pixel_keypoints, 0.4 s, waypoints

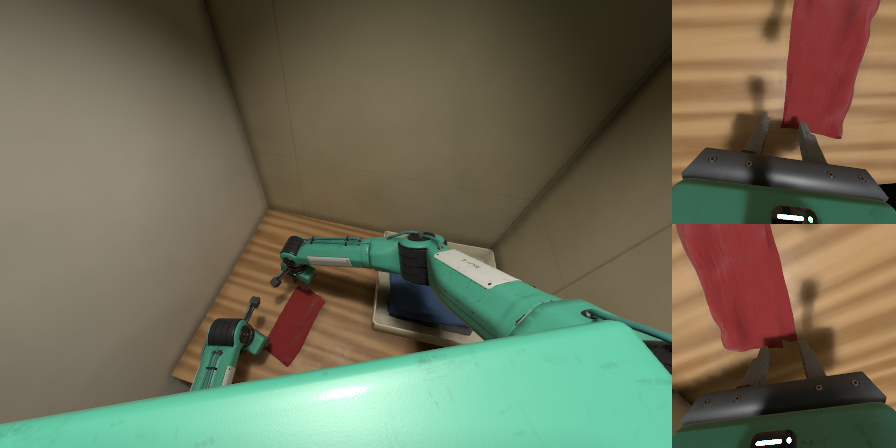R -127 214 912, -2 64 77, -87 -39 30, 44. L -239 359 793, 10 45 89, 88 38 -30, 42. Base. Head -9 52. Camera 905, 0 -62 -79

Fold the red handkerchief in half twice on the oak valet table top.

R462561500471592502459582499 L408661506431670509418658505 B500500500 E501501
